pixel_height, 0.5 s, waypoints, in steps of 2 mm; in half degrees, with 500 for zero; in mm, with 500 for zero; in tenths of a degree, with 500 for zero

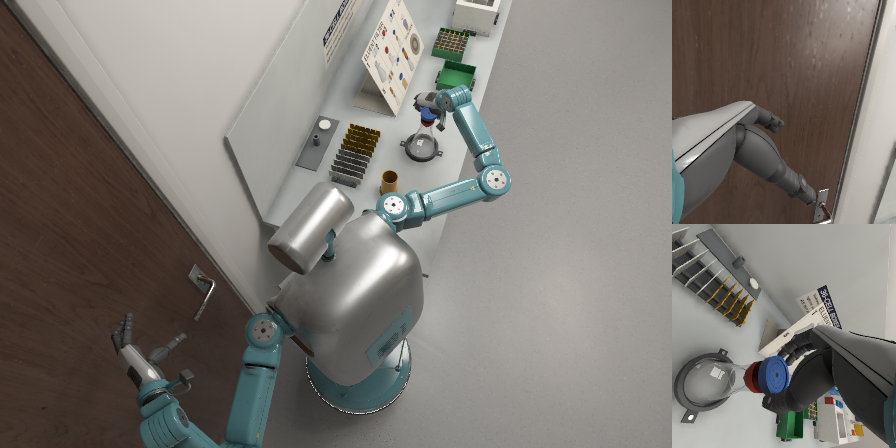R 267 1243 1055, 21 94 27, -75 -2 66, 58, tips 13 9 124, 25 81 125, 6 82 125. L -431 934 228, 3 56 83, 90 34 -26, 96, tips 15 12 123, 21 -106 124, 4 -106 125. Base. Camera 2262, -4 89 45, 100 5 0

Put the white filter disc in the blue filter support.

R430104526500500500514t502494501i498508500m500508500 L154328664 B500500500
